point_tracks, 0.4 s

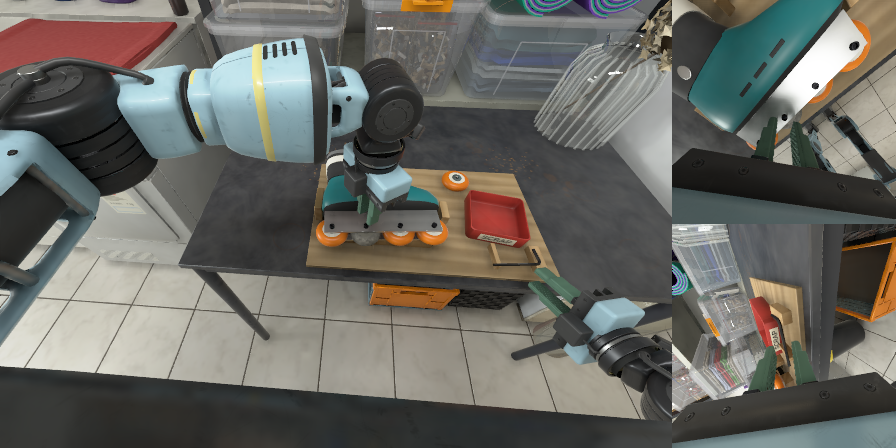R 368 102 470, -14 -52 84, 4 85 53, 22. L 58 -21 475, 0 59 81, 49 70 -51, 20. Base. Camera 1208, 0 -58 -81
0: (609.0, 339.9, 0.369)
1: (545.1, 271.2, 0.459)
2: (536.3, 288.5, 0.481)
10: (375.4, 159.3, 0.378)
11: (373.4, 219.1, 0.465)
12: (361.3, 204.1, 0.485)
base: (0.000, 0.000, 0.000)

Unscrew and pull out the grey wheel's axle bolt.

0: (609.0, 339.8, 0.369)
1: (545.2, 271.0, 0.459)
2: (536.4, 288.4, 0.481)
10: (373.5, 173.1, 0.397)
11: (370.8, 227.7, 0.484)
12: (362.1, 212.9, 0.504)
